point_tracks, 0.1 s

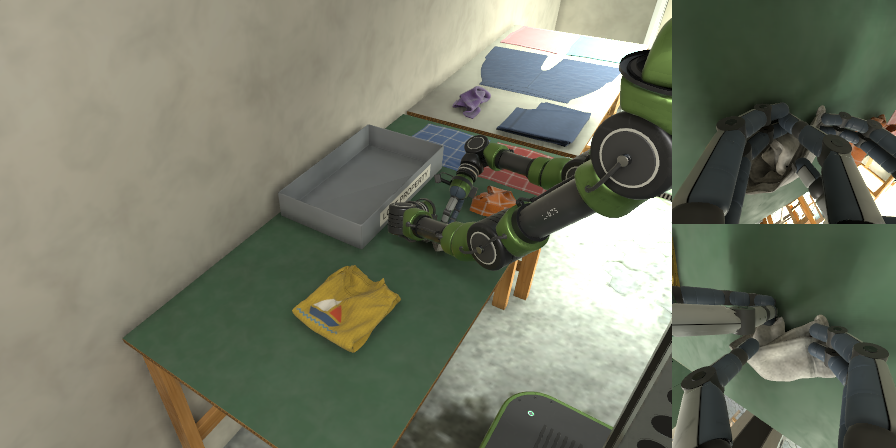R 322 -2 1533, -33 90 29, 38 -16 91, 55, tips 0 -37 145, 12 36 147, -12 35 147. L 275 27 1534, 31 44 84, 50 -83 25, 0, tips 0 3 144, 12 -3 145, -12 -1 146. Base. Camera 1004, -4 -78 -62
0: (460.4, 185.1, 1.498)
1: (441.6, 224.4, 1.499)
2: (446.3, 220.5, 1.567)
3: (0.000, -0.037, 0.145)
4: (0.012, 0.036, 0.147)
5: (-0.012, 0.035, 0.147)
10: (421.1, 213.6, 1.434)
11: (429.7, 229.5, 1.537)
12: (426.6, 235.1, 1.532)
13: (0.000, 0.003, 0.144)
14: (0.012, -0.003, 0.145)
15: (-0.012, -0.001, 0.146)
base: (0.000, 0.000, 0.000)

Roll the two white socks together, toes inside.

0: (460.1, 183.3, 1.510)
1: (441.3, 222.5, 1.508)
2: (446.4, 218.4, 1.583)
5: (-0.012, 0.048, 0.148)
10: (421.3, 214.0, 1.435)
11: (429.8, 229.8, 1.538)
12: (426.7, 235.5, 1.533)
13: (0.000, -0.007, 0.139)
14: (0.012, 0.003, 0.142)
15: (-0.012, 0.008, 0.141)
